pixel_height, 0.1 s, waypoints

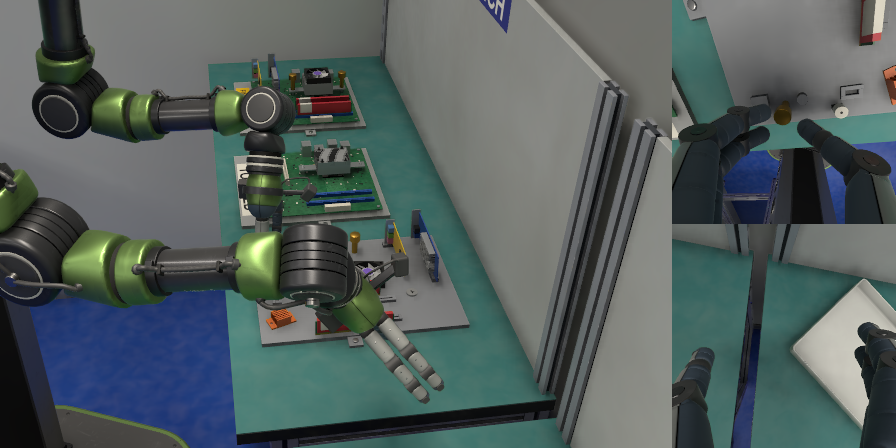R 104 753 763, 61 79 -4, 28 -26 -93, 126, tips 0 -75 146, 12 74 147, -12 74 147. L -100 855 1135, 1 100 9, -10 10 -99, 24, tips 0 21 145, 12 -20 147, -12 -20 147. Base. Camera 920, 1 58 81, 100 -2 0

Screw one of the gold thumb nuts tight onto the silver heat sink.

R404355167500500500500 L267250049500500500501t500500500i500500500m500500500 B500500500
